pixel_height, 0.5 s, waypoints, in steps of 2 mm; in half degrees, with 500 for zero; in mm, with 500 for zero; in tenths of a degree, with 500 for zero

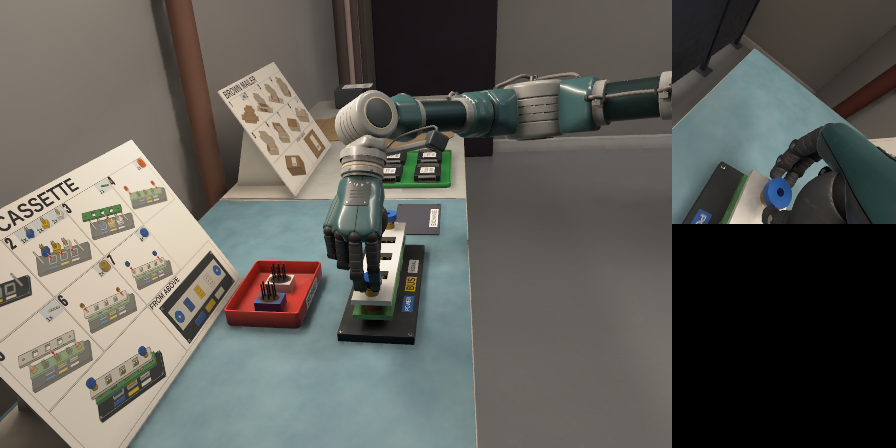R 14 383 651, 0 100 0, -24 0 -97, 24, tips 15 24 125, 24 63 126, 6 63 126, -10 40 66, -22 39 59. Base. Camera 1325, -4 42 91, 100 9 0

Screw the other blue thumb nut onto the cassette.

R370276471500519500482t502525493i498491496m500491495r500500495l502500496 B500500500
